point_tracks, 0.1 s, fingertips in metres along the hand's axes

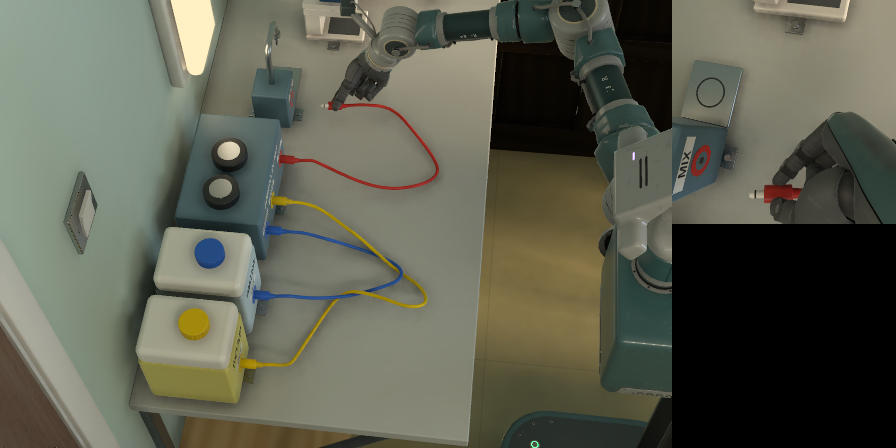R 1 -235 2130, -60 73 33, 16 -30 94, 1, tips 9 35 124, 16 57 126, 7 45 63, -10 43 56, -22 42 51. Base. Camera 1736, -4 -53 -85
0: (373.6, 50.7, 2.090)
1: (334.5, 100.9, 2.120)
2: (336.2, 98.7, 2.140)
3 thumb: (0.009, 0.035, 0.124)
4 index: (0.016, 0.057, 0.126)
5 middle: (0.007, 0.045, 0.063)
6 ring: (-0.010, 0.043, 0.056)
7 little: (-0.022, 0.042, 0.051)
base: (0.000, 0.000, 0.000)

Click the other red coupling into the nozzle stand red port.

0: (360.6, 48.3, 2.100)
1: (321.9, 98.3, 2.131)
2: (323.8, 96.2, 2.150)
3 thumb: (0.019, 0.063, 0.112)
4 index: (0.022, 0.030, 0.113)
5 middle: (0.006, 0.045, 0.063)
6 ring: (-0.011, 0.042, 0.056)
7 little: (-0.021, 0.041, 0.052)
